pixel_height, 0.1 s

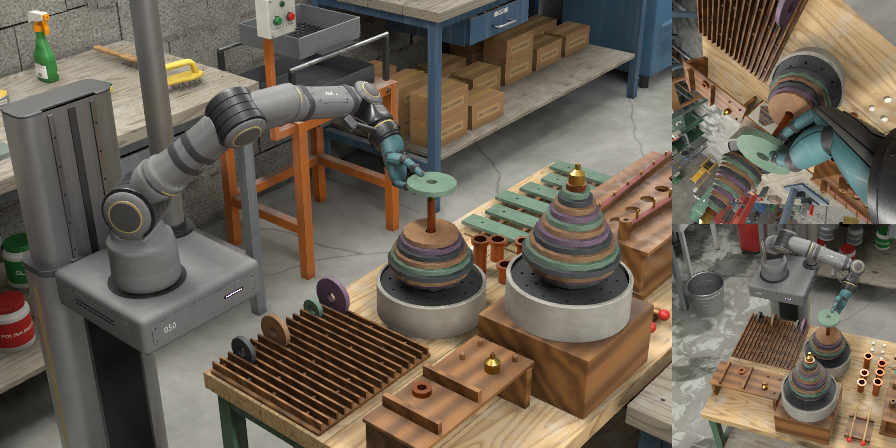R 123 821 1709, 57 -7 -82, 4 100 -6, 6, tips 13 29 104, 19 46 105, 3 47 105. Base. Camera 1089, -2 47 88, 100 4 0

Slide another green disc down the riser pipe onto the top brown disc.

R419181263500500500494t502520491i498486494m500493497 B500500500
